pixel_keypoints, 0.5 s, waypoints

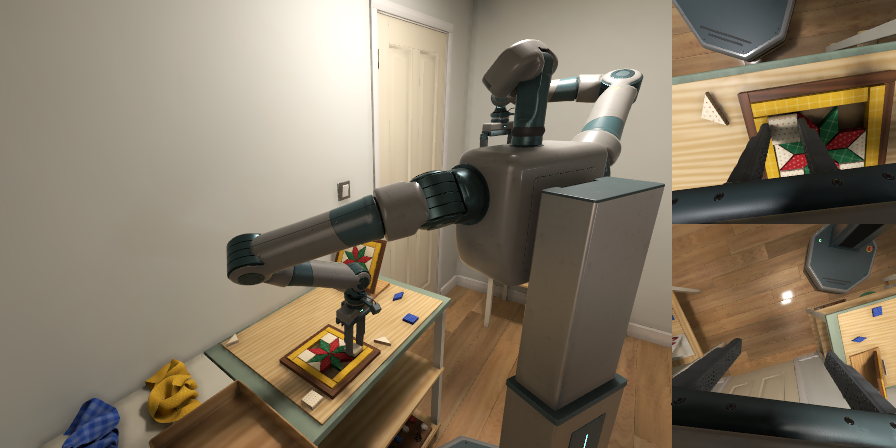R 643 -237 1306, 6 95 32, -92 18 -35, 128. L 60 396 1049, 1 93 37, -67 28 -69, 43. Base. Camera 763, -6 -95 -32

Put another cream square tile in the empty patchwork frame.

L518638503510693497525674507 B500500500
